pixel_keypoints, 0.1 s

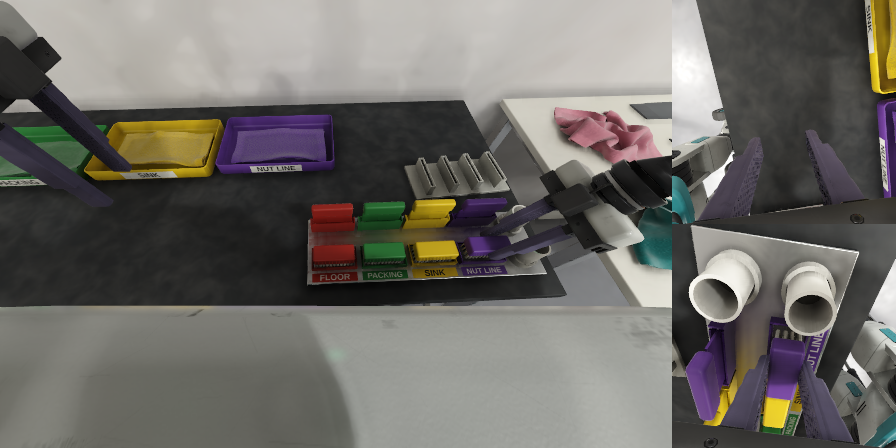R 303 39 450, -44 47 77, 4 86 -50, 33. L -311 -60 317, 0 50 87, -1 -87 50, 50. Base. Head 0 60. Camera 466, 0 -50 -87

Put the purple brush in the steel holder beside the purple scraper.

R726485518651523496655538533 L161303501 B500500500
